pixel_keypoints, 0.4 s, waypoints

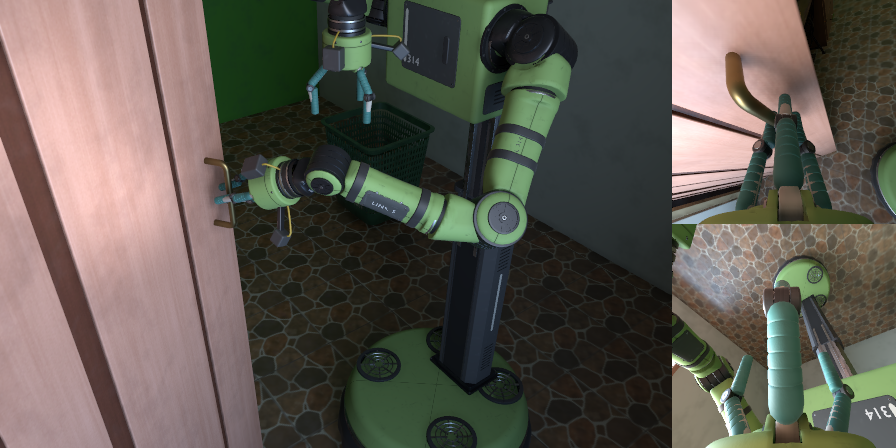R 20 -202 1094, 2 83 56, -57 -46 69, 102. L -197 -52 1088, -81 15 57, 43 -52 74, 19. Camera 1660, -2 -83 -56

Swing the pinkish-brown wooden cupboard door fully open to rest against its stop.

R510234499 L468449476420462475414470488
